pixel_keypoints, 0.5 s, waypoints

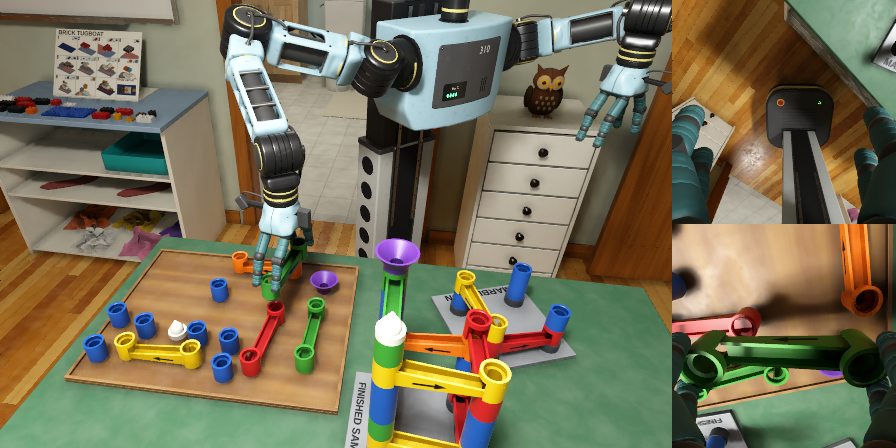R -96 70 864, -1 84 55, 37 -51 78, 112, tips 19 -74 126, 19 73 126, -19 73 126, -19 -75 126. L 558 -190 936, -1 83 56, -84 30 -45, 112, tips 19 66 131, 19 -66 131, -19 -66 131, -19 66 131. Base. Camera 661, 1 -83 -55

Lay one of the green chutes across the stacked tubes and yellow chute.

R523461490498569502542521480t499505502i500490504m500492504r500509504 L791272500751371500787351500 B500500500
